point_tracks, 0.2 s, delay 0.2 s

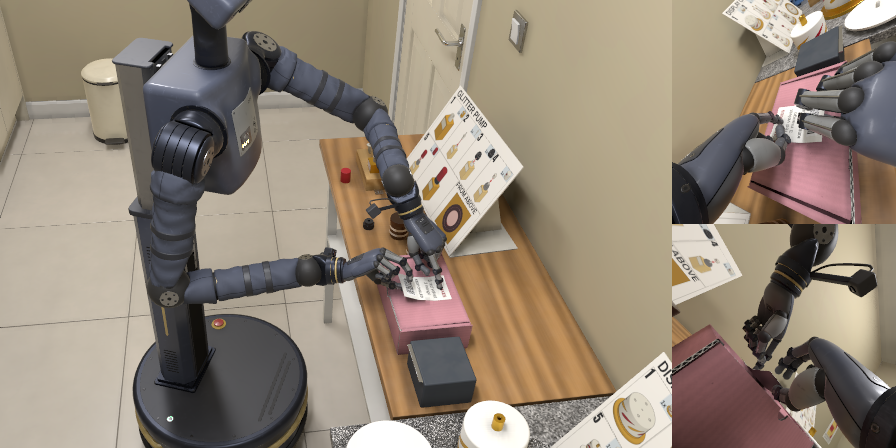R 154 128 1594, 84 54 4, 51 -75 -42, 15, tips 15 31 124, 24 61 125, 6 61 125, -10 41 66, -22 39 59. L 199 108 1659, -2 79 61, -70 -45 55, 0, tips 33 -78 94, 27 -114 119, 5 -40 64, -10 -38 59, -22 -37 54. Base. Camera 1187, 4 -78 -62
0: (358.5, 250.9, 1.589)
1: (398.7, 285.2, 1.601)
2: (407.3, 273.9, 1.586)
3: (0.015, 0.031, 0.124)
4: (0.024, 0.061, 0.125)
5: (0.006, 0.061, 0.125)
6: (-0.010, 0.041, 0.066)
7: (-0.022, 0.039, 0.059)
10: (424.8, 228.7, 1.586)
11: (416.4, 266.9, 1.664)
12: (422.9, 271.0, 1.653)
13: (0.033, -0.078, 0.094)
14: (0.027, -0.114, 0.119)
15: (0.005, -0.040, 0.064)
16: (-0.010, -0.038, 0.059)
17: (-0.022, -0.037, 0.054)
base: (0.000, 0.000, 0.000)

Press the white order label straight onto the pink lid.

0: (358.7, 251.1, 1.588)
1: (398.8, 285.5, 1.601)
2: (407.6, 274.0, 1.586)
3: (0.014, 0.030, 0.124)
7: (-0.021, 0.039, 0.060)
10: (414.7, 230.0, 1.588)
11: (405.9, 267.3, 1.668)
12: (412.3, 271.6, 1.657)
13: (0.033, -0.078, 0.095)
14: (0.030, -0.110, 0.121)
17: (-0.021, -0.037, 0.054)
